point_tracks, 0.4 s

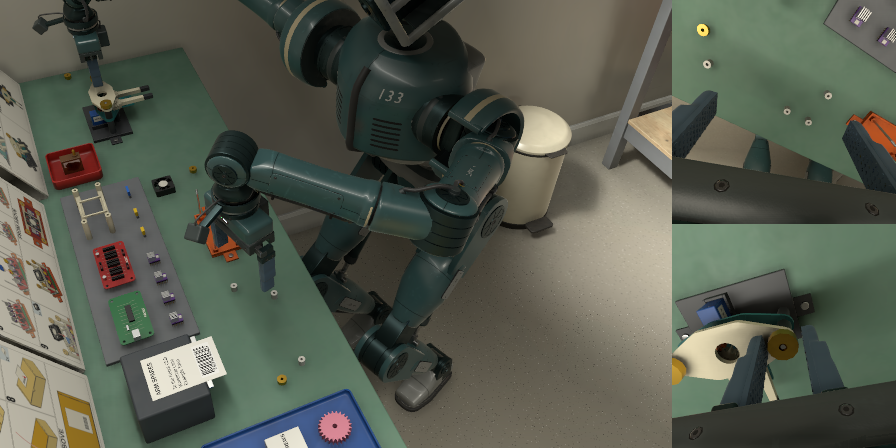R -536 -329 1597, -2 70 72, -38 -67 64, 31. L -145 57 1120, -2 69 72, -66 -55 51, 110. Base. Camera 1839, 2 -69 -72
0: (82.4, 27.4, 1.511)
1: (96.7, 81.6, 1.581)
2: (93.0, 69.3, 1.613)
10: (236.4, 204.5, 1.034)
11: (218.5, 236.1, 1.153)
12: (268.2, 283.7, 1.087)
base: (0.000, 0.000, 0.000)

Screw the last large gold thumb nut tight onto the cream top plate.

0: (82.5, 27.2, 1.510)
1: (105.3, 77.2, 1.592)
2: (84.5, 73.1, 1.601)
10: (236.4, 204.5, 1.034)
11: (218.6, 236.1, 1.153)
12: (268.2, 283.7, 1.087)
